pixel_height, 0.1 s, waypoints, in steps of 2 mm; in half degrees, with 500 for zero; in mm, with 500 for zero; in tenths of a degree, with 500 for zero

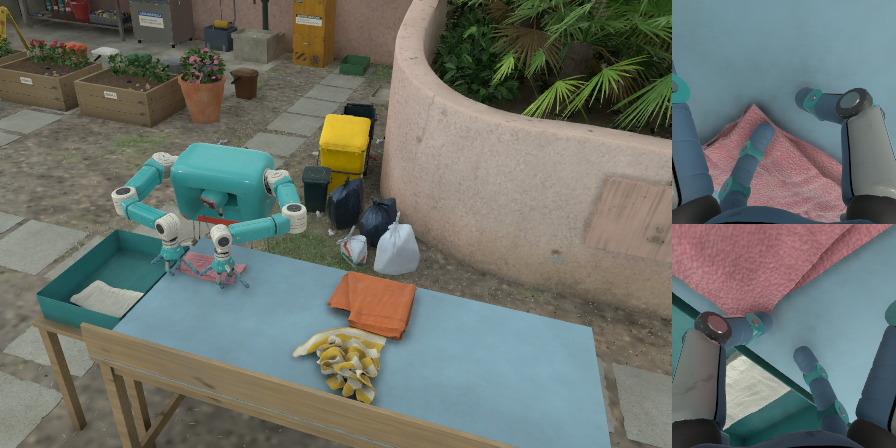R -562 1272 1596, 1 100 2, -28 3 -96, 27, tips 0 -20 123, 96 0 109, 0 20 123, -96 0 109. L -359 1271 1530, -1 100 1, -28 1 -96, 27, tips 0 20 123, 94 0 111, 0 -20 123, -96 0 108. Base. Camera 2095, 3 54 84, 100 -5 0

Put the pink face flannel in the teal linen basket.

R173268415501501500501t500500500i499500500m500500499r500500500 L223281415501500500499t500500499i503500497m500500500r500500500 B500500500
